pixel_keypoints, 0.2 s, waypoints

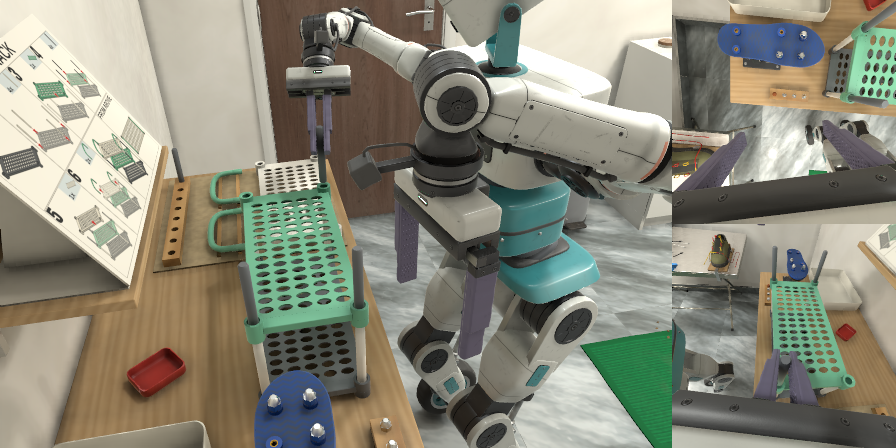R -31 -152 1095, 3 98 -20, -100 4 4, 15. L 116 95 638, 5 83 56, -39 -50 77, 128. Base. Camera 786, -5 -83 -56

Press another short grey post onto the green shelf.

R482302501488384501478386500 B500500500
